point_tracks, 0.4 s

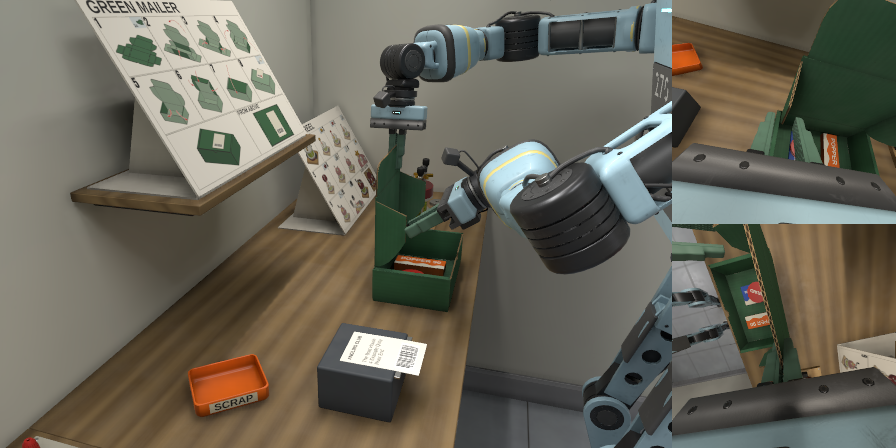R 128 -131 1106, -3 97 25, -95 -11 30, 2. L 146 6 959, -76 46 47, 32 -37 88, 26. Base. Camera 1286, -2 -93 -38
0: (398.5, 104.7, 1.076)
1: (399.9, 162.4, 1.103)
2: (389.7, 161.6, 1.110)
10: (470.2, 194.7, 0.903)
11: (415.8, 221.5, 0.979)
12: (411.3, 230.7, 0.939)
base: (0.000, 0.000, 0.000)

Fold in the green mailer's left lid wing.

0: (398.4, 106.2, 1.077)
1: (399.5, 163.8, 1.104)
2: (390.3, 163.1, 1.110)
10: (449.2, 205.3, 0.922)
11: (397.5, 230.3, 0.999)
12: (392.1, 239.8, 0.959)
